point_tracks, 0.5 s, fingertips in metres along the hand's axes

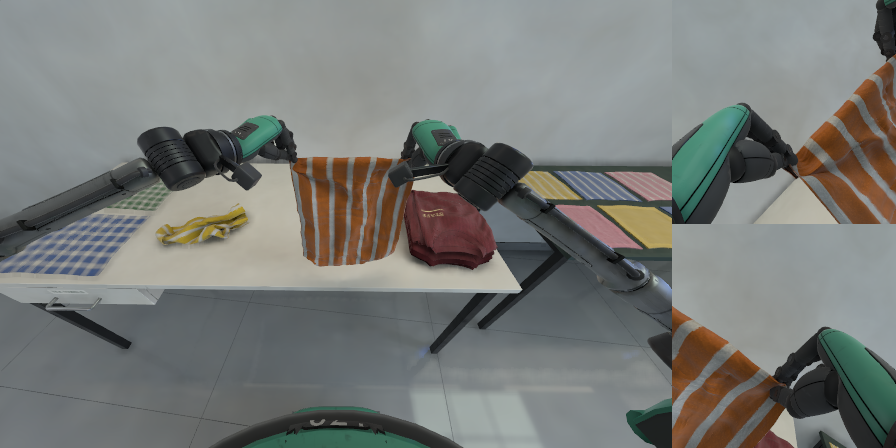R 152 -138 474, -6 10 99, -8 -99 10, 0, tips 16 36 124, 22 48 125, 8 49 125, -13 47 122, -28 49 109. L -94 -141 472, 33 17 93, -40 91 -2, 0, tips 10 -50 123, 21 -45 124, 6 -56 129, -13 -47 122, -27 -49 109. Base. Head 0 43. Camera 1439, 0 -72 -70
0: (435.4, 128.1, 0.355)
1: (407.2, 162.4, 0.473)
2: (406.2, 153.3, 0.475)
3 thumb: (0.016, 0.036, 0.124)
4 index: (0.022, 0.048, 0.125)
5 middle: (0.008, 0.049, 0.125)
6 ring: (-0.013, 0.047, 0.122)
7 little: (-0.028, 0.049, 0.109)
10: (251.8, 122.9, 0.361)
11: (288.3, 160.5, 0.472)
12: (292.2, 151.9, 0.472)
13 thumb: (0.010, -0.050, 0.123)
14 index: (0.021, -0.045, 0.124)
15 middle: (0.006, -0.056, 0.129)
16 ring: (-0.013, -0.047, 0.122)
17 little: (-0.027, -0.049, 0.109)
base: (0.000, 0.000, 0.000)
head: (-0.001, 0.750)

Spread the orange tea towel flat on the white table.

0: (429.9, 145.0, 0.374)
1: (404.1, 173.9, 0.492)
2: (403.2, 165.1, 0.494)
3 thumb: (0.019, 0.072, 0.107)
4 index: (0.018, 0.029, 0.115)
5 middle: (0.005, 0.040, 0.120)
10: (256.7, 140.5, 0.380)
11: (290.6, 172.5, 0.492)
12: (294.4, 164.2, 0.492)
13 thumb: (0.019, -0.082, 0.105)
14 index: (0.019, -0.029, 0.115)
15 middle: (0.005, -0.037, 0.119)
17 little: (-0.028, -0.049, 0.109)
